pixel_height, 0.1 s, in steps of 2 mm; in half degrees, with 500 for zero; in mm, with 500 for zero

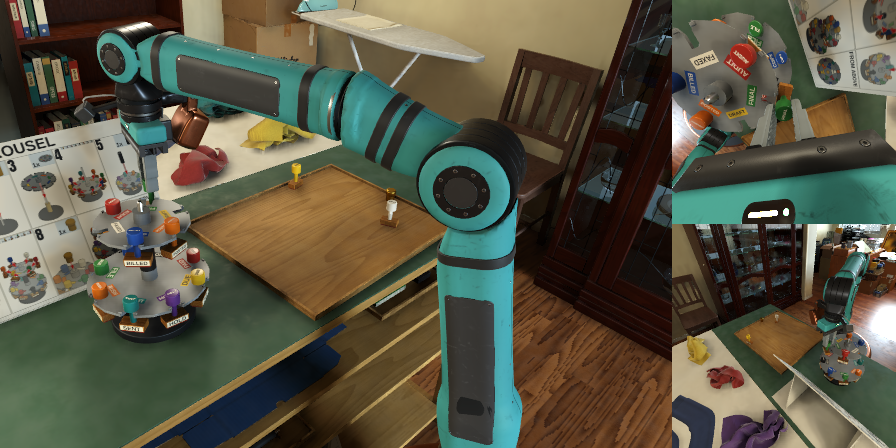R -297 470 857, 0 100 0, -54 0 84, 22. Camera 1523, 4 53 85, 100 -7 0

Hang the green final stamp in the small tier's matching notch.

R147187525500500500478
